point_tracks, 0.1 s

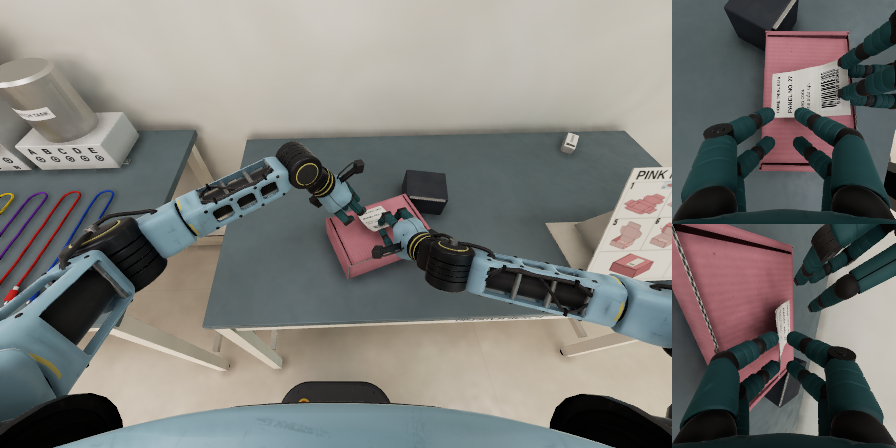R 128 3 635, -25 -29 93, -18 -92 -34, 7, tips 19 -13 130, 19 11 131, -19 10 131, -19 -12 131. L 42 -40 664, 50 30 81, 37 77 -52, 20, tips 19 18 131, 19 -18 131, -19 -18 131, -19 19 131. Base. Head 0 55. Camera 1462, 0 -57 -82
0: (415.2, 242.2, 0.524)
1: (389.4, 229.5, 0.640)
2: (388.1, 218.9, 0.631)
3: (0.019, -0.013, 0.130)
4: (0.019, 0.011, 0.131)
5: (-0.019, 0.010, 0.131)
6: (-0.019, -0.012, 0.131)
10: (326.5, 187.0, 0.567)
11: (355.3, 212.9, 0.654)
12: (348.8, 201.1, 0.675)
13: (0.019, 0.018, 0.131)
14: (0.019, -0.018, 0.131)
15: (-0.019, -0.018, 0.131)
16: (-0.019, 0.019, 0.131)
base: (0.000, 0.000, 0.000)
head: (0.001, 0.960)

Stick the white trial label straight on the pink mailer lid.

0: (414.3, 246.5, 0.532)
1: (389.2, 234.6, 0.648)
2: (387.8, 224.1, 0.640)
3: (0.019, -0.012, 0.130)
5: (-0.019, 0.010, 0.130)
10: (341.2, 185.7, 0.577)
11: (367.6, 211.5, 0.664)
12: (360.9, 199.9, 0.684)
15: (-0.019, -0.018, 0.132)
head: (0.003, 0.959)
